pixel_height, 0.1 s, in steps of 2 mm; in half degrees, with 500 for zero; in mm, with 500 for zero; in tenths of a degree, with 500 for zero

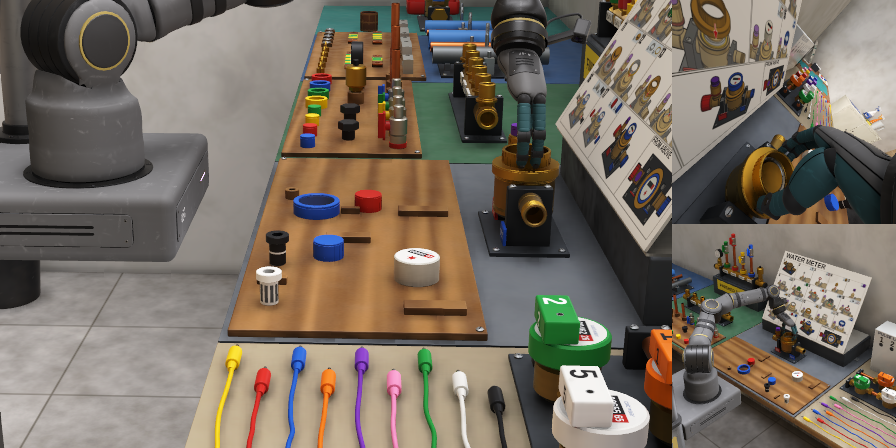R 221 339 1250, 0 100 0, -10 0 -99, 51, tips 11 6 105, 21 70 106, 5 70 106. Base. Camera 1264, 0 32 95, 100 0 0

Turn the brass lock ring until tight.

R526148463501466500503t502499500i500502500m500502500 B500500500
